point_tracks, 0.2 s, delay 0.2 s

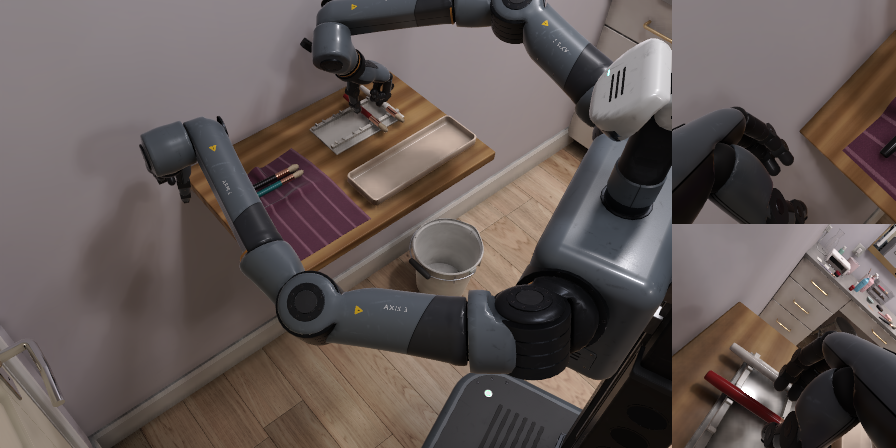R 68 -265 1480, 1 64 77, 80 -47 38, 34, tips 17 21 124, 26 72 125, 6 72 125, -13 41 67. L -293 -71 1282, 2 64 77, 43 69 -58, 37, tips 17 -20 124, 26 -74 124, 6 -73 124, -13 -40 67. Base. Camera 1887, -1 -63 -78
0: (367.4, 55.5, 1.388)
1: (356.4, 106.3, 1.470)
2: (375.7, 96.4, 1.490)
3: (0.017, 0.021, 0.124)
4: (0.026, 0.072, 0.125)
5: (0.006, 0.072, 0.125)
6: (-0.013, 0.041, 0.067)
10: (166.6, 138.5, 1.190)
11: (184.2, 195.3, 1.266)
12: (175.4, 175.4, 1.299)
13: (0.017, -0.020, 0.124)
14: (0.026, -0.074, 0.124)
15: (0.006, -0.073, 0.124)
16: (-0.013, -0.040, 0.067)
base: (0.000, 0.000, 0.000)

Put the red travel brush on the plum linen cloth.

0: (367.5, 56.3, 1.389)
1: (357.2, 106.7, 1.472)
2: (375.2, 97.4, 1.491)
3: (0.017, 0.024, 0.124)
4: (0.026, 0.068, 0.125)
5: (0.006, 0.069, 0.125)
10: (166.4, 138.7, 1.189)
11: (184.0, 195.5, 1.264)
12: (175.2, 175.6, 1.298)
14: (0.026, -0.073, 0.124)
15: (0.006, -0.074, 0.124)
base: (0.000, 0.000, 0.001)
